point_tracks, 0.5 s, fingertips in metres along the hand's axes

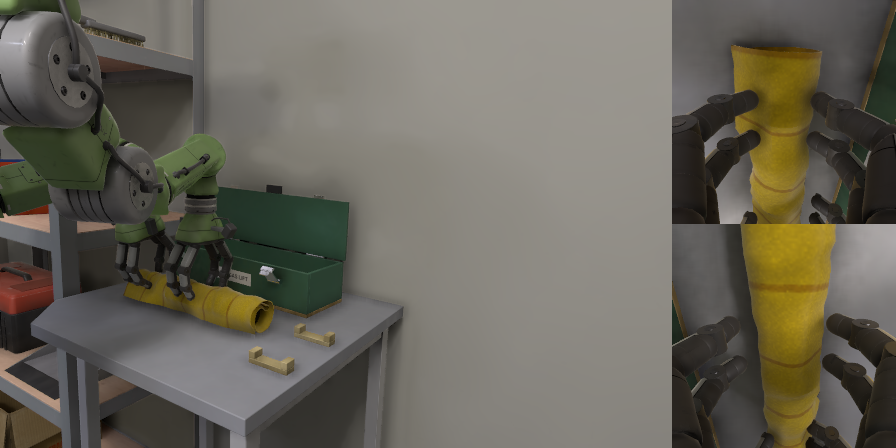R -270 124 890, -5 99 16, -52 11 -85, 66, tips 18 -41 147, 18 41 147, -18 41 147, -18 -41 147. L -392 109 954, 9 92 39, 51 -38 77, 39, tips 18 28 147, 18 -28 147, -18 -28 147, -18 28 147. Base. Camera 332, 5 -99 -16
0: (199.8, 225.9, 0.871)
1: (215.8, 280.4, 0.926)
2: (182.4, 290.3, 0.853)
3 thumb: (0.018, -0.041, 0.147)
4 index: (0.018, 0.041, 0.147)
5 middle: (-0.018, 0.041, 0.147)
6 ring: (-0.018, -0.041, 0.147)
10: (137.2, 222.2, 0.908)
11: (163.1, 267.4, 0.977)
12: (140.1, 280.3, 0.931)
13 thumb: (0.018, 0.028, 0.147)
14 index: (0.018, -0.028, 0.147)
15 middle: (-0.018, -0.028, 0.147)
16 ring: (-0.018, 0.028, 0.147)
base: (0.000, 0.000, 0.000)

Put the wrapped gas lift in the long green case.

0: (199.6, 242.2, 0.876)
1: (213.8, 296.1, 0.927)
2: (184.6, 305.9, 0.863)
3 thumb: (0.018, -0.036, 0.147)
4 index: (0.018, 0.036, 0.147)
5 middle: (-0.018, 0.036, 0.147)
6 ring: (-0.018, -0.036, 0.147)
10: (139.8, 231.4, 0.915)
11: (165.5, 275.4, 0.985)
12: (142.7, 288.8, 0.939)
14 index: (0.018, -0.027, 0.147)
15 middle: (-0.018, -0.027, 0.147)
